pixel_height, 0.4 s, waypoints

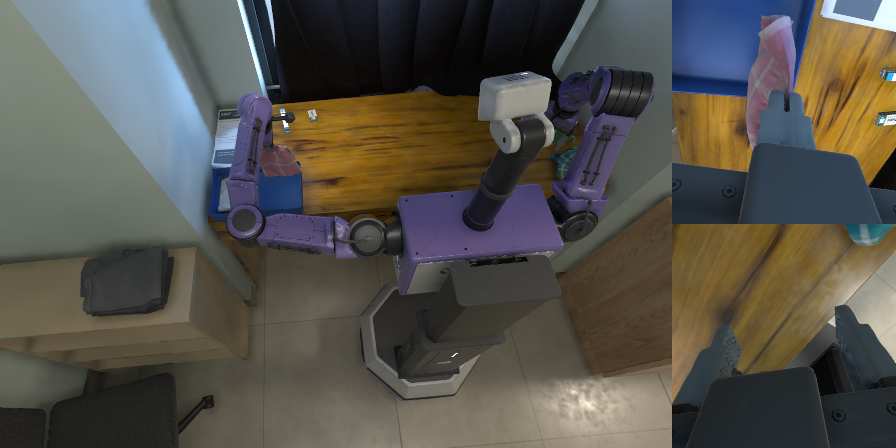R 644 1015 842, 0 100 0, 76 0 -65, 80. L -258 976 807, -2 99 17, -8 -17 98, 2. Base. Camera 1179, -4 88 47, 100 4 0

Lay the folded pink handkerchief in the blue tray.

R545138164 L268154164504500500498 B500500500
